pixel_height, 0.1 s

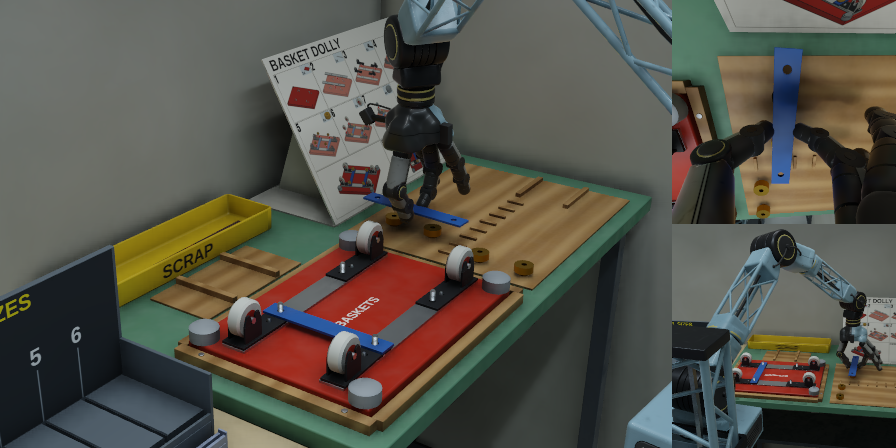R 135 645 1543, 3 100 4, 61 -5 79, 22, tips 0 -24 176, 30 105 171, 0 21 178, -30 105 171. Base. Camera 695, 0 40 91, 100 -1 0

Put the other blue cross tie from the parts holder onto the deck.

R414198061500500500485t500514496i500491504m500478491r500493504 B500500500
